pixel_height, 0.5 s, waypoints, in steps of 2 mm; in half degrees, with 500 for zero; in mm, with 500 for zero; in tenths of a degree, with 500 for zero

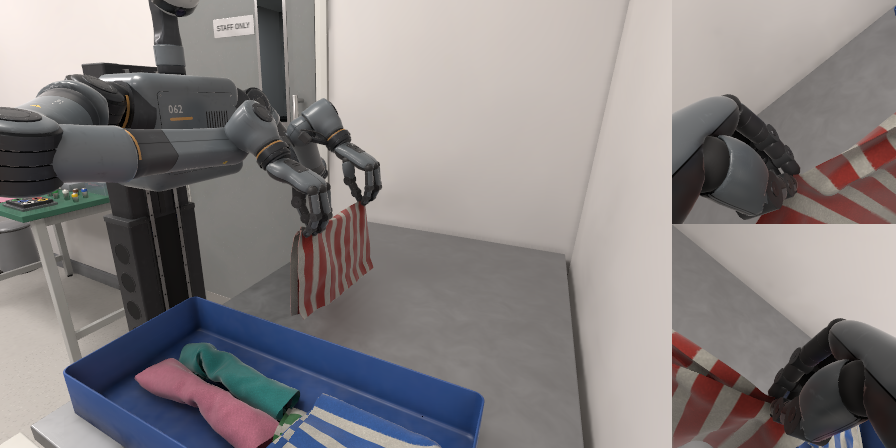R -45 234 669, 6 100 -3, 88 -7 -47, 0, tips 17 44 121, 24 58 125, 6 57 124, -13 52 121. L 60 230 859, 6 100 -4, -88 7 48, 0, tips 16 -45 122, 24 -57 125, 6 -56 124, -13 -51 121. Base. Camera 1260, 0 32 95, 100 0 0

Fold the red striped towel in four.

R308222516500500500500t503517492i499486495m500494497r500500500 L357196517500500500500t504481491i499515494m500506497r500500500 B500500500
